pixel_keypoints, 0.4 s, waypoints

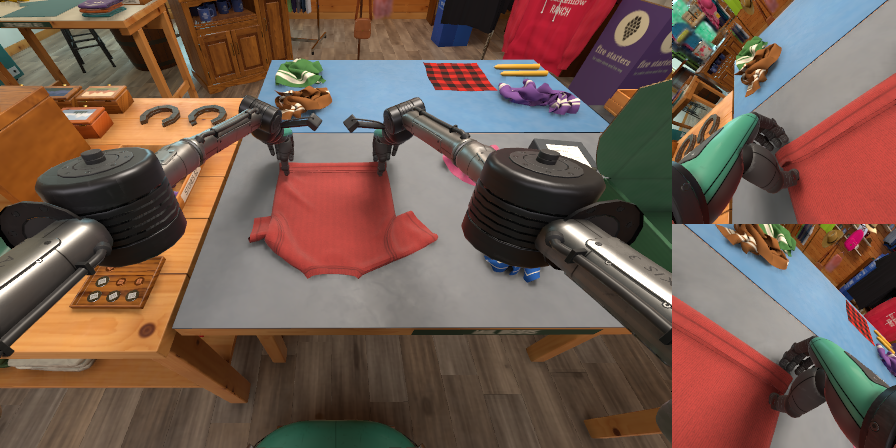R 116 -162 758, 0 65 76, -1 -76 65, 44, tips 15 17 124, 21 76 125, 4 76 125, -13 77 121, -27 79 109. L -130 -163 756, 0 65 76, 1 76 -65, 44, tips 15 -17 125, 21 -76 125, 4 -77 125, -12 -77 122, -27 -79 109. Base. Head 0 43. Camera 498, 0 -65 -76

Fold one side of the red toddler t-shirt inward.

R551319429546401432543376443t500499500i500500500m500500500r499499501l500500500 L438317427445399431448374442t500501500i500500501m500500500r500500500l500500500
